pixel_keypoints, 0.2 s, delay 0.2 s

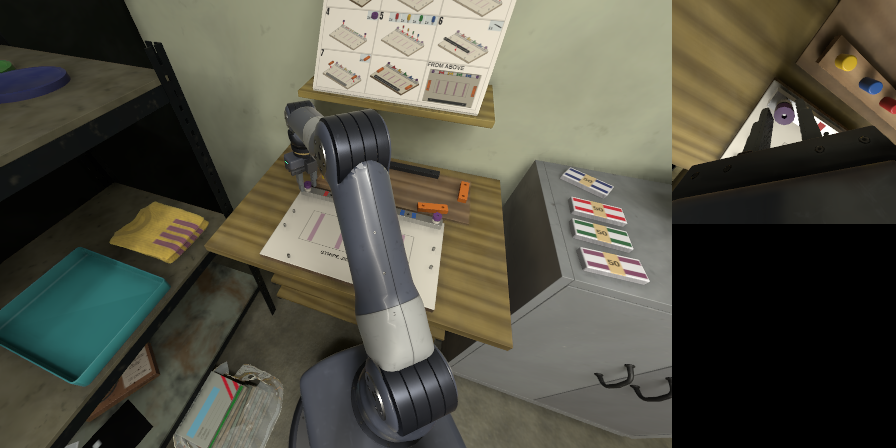R -90 -124 825, -1 65 76, 84 -41 36, 33. Base. Camera 601, 0 -65 -76

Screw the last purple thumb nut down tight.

R468392502465447497477434506 B500500500
